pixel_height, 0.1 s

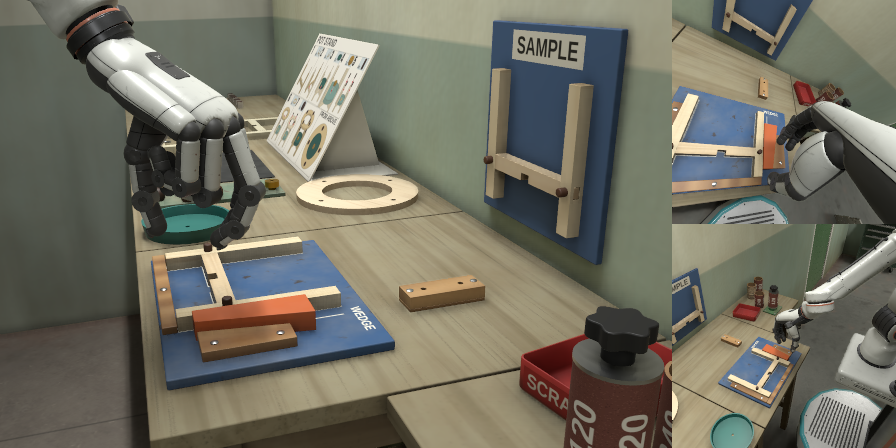R -161 232 681, -8 100 -2, 98 7 -18, 54, tips 21 28 177, 34 104 178, 9 104 178, -14 57 94, -30 56 85. Base. Camera 362, -1 33 94, 100 2 0

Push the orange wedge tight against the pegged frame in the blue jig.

R196215138502475495501t500501500i500500500m500499499r500500500l500500500 B500500500
